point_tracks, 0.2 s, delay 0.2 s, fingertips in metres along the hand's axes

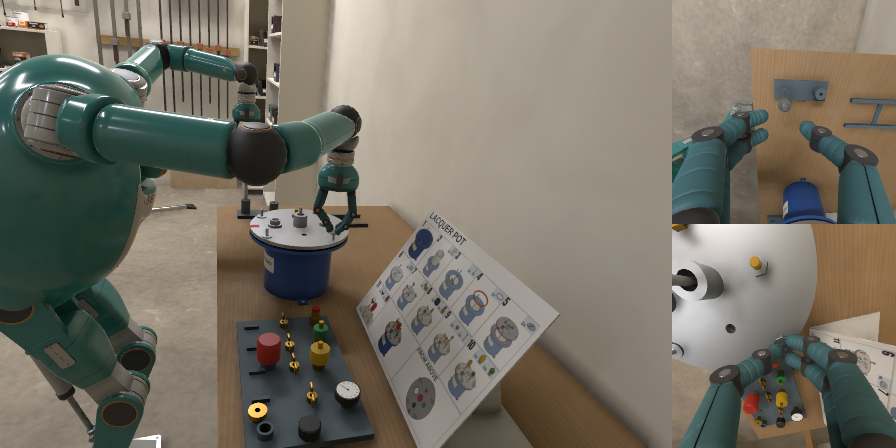R -4 4 973, -8 93 37, 100 7 6, 2, tips 0 -10 146, 12 10 147, -12 8 147. L -304 -259 1429, -9 93 37, 97 -1 26, 34, tips 0 26 145, 12 -25 147, -12 -25 146. Base. Camera 561, 9 -93 -37
0: (338.0, 174.4, 0.929)
1: (328.6, 224.5, 0.973)
2: (338.3, 225.2, 0.974)
3 thumb: (0.000, -0.010, 0.146)
4 index: (0.012, 0.010, 0.147)
5 middle: (-0.012, 0.008, 0.147)
10: (245.2, 110.0, 1.385)
11: (253.1, 146.6, 1.436)
12: (236.7, 146.1, 1.422)
13 thumb: (0.000, 0.026, 0.145)
14 index: (0.012, -0.025, 0.147)
15 middle: (-0.012, -0.025, 0.146)
base: (0.000, 0.000, 0.000)

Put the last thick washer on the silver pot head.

0: (337.9, 176.5, 0.931)
1: (329.1, 226.5, 0.975)
2: (337.7, 227.1, 0.976)
3 thumb: (0.000, 0.000, 0.141)
4 index: (0.012, 0.002, 0.144)
5 middle: (-0.012, -0.001, 0.144)
10: (245.2, 110.0, 1.385)
11: (253.1, 146.6, 1.436)
12: (236.8, 146.1, 1.422)
13 thumb: (0.000, 0.026, 0.146)
14 index: (0.012, -0.025, 0.146)
